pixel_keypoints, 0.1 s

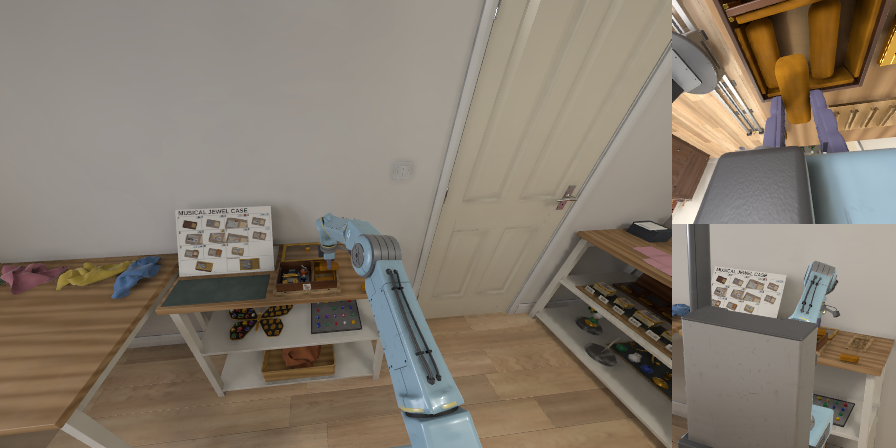R -28 172 929, 0 85 53, -11 -52 85, 26. Base. Camera 1534, 0 -85 -52

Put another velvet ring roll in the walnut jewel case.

R487527508488566513487558502
